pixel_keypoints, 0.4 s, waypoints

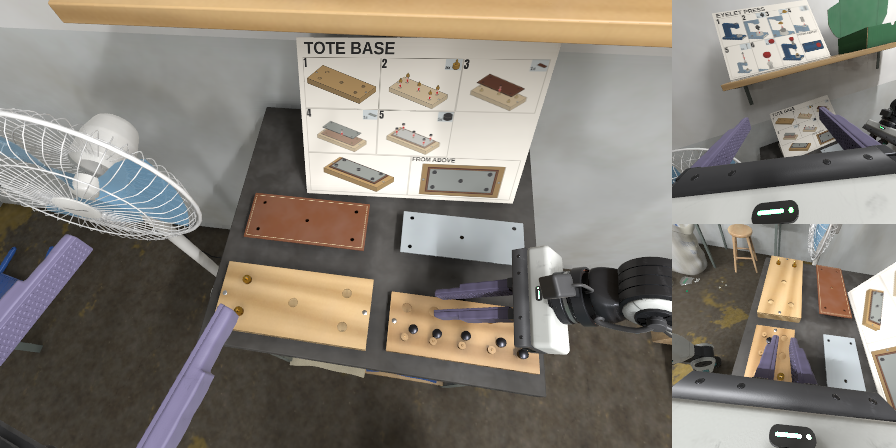R 172 127 586, -65 21 73, 17 -90 40, 21. L -148 49 285, 40 -82 42, 92 36 -17, 128. Base. Camera 691, -8 -42 -90

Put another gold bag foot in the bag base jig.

R704629563627645560630611558 L192843500391651501231539500
